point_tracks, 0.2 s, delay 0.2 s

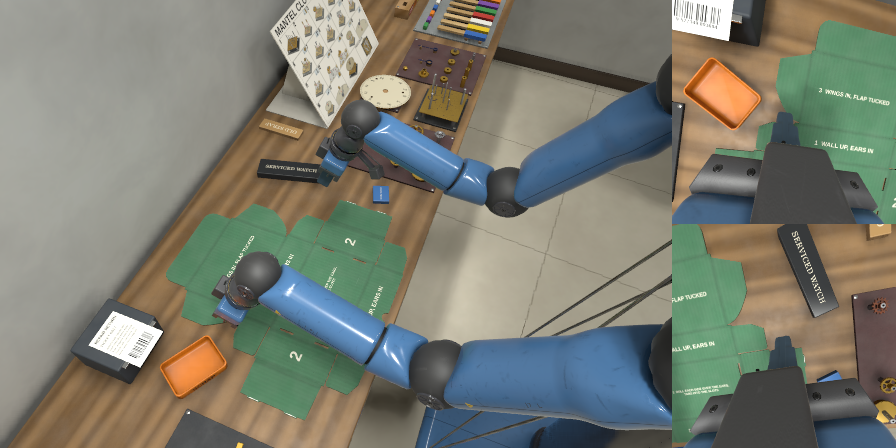R -26 -103 1170, -33 45 83, 37 -75 55, 0. L -213 170 996, -40 40 83, 38 -75 54, 0. Base. Camera 1806, 1 -59 -81
0: (341.4, 148.9, 1.070)
1: (322.2, 181.4, 1.165)
2: (325.5, 175.3, 1.176)
10: (241.3, 292.4, 0.897)
11: (228.7, 305.5, 1.001)
12: (223.7, 314.1, 0.990)
base: (0.000, 0.000, 0.000)

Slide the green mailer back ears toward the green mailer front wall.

0: (315.0, 171.5, 1.069)
1: (293.5, 199.6, 1.163)
2: (297.2, 193.3, 1.174)
10: (243.9, 293.9, 0.901)
11: (230.0, 306.5, 1.005)
12: (224.9, 315.2, 0.994)
